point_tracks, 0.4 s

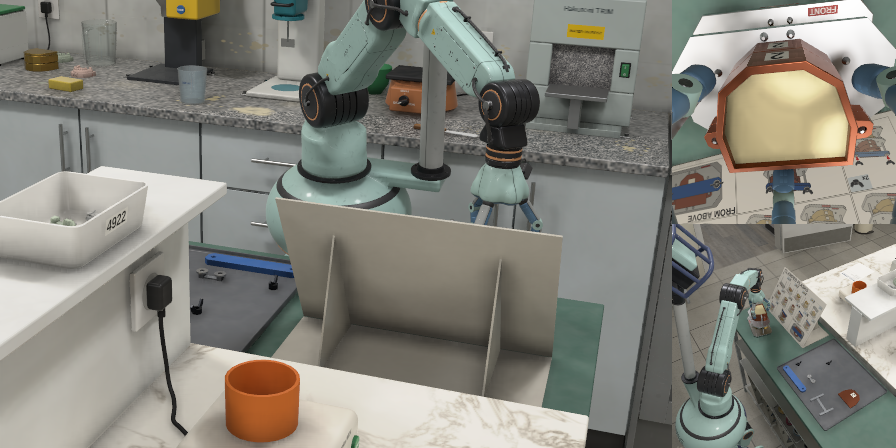R 268 40 1674, -4 93 35, 41 34 -85, 99, tips 0 -58 146, 50 28 146, -50 28 147. Base. Camera 741, 3 -94 -35
0: (500.0, 179.4, 1.631)
1: (474.6, 234.3, 1.724)
2: (512.7, 259.4, 1.623)
3: (0.000, -0.058, 0.146)
4: (0.050, 0.028, 0.146)
5: (-0.050, 0.028, 0.147)
base: (0.000, 0.000, 0.000)

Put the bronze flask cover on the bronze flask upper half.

0: (500.9, 163.7, 1.621)
1: (475.4, 219.9, 1.714)
2: (513.7, 244.2, 1.614)
3: (0.000, -0.057, 0.146)
